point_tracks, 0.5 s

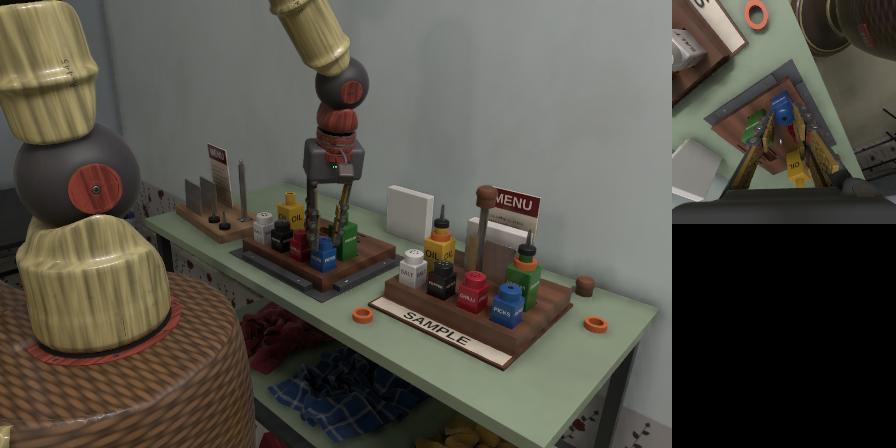R -20 19 929, -11 84 53, -96 4 -26, 30. Base. Camera 460, 1 -93 -37
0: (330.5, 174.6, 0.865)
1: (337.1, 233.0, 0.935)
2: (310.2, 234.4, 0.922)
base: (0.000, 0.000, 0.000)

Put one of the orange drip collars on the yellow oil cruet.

0: (330.3, 175.0, 0.865)
1: (340.3, 233.1, 0.937)
2: (306.3, 234.9, 0.921)
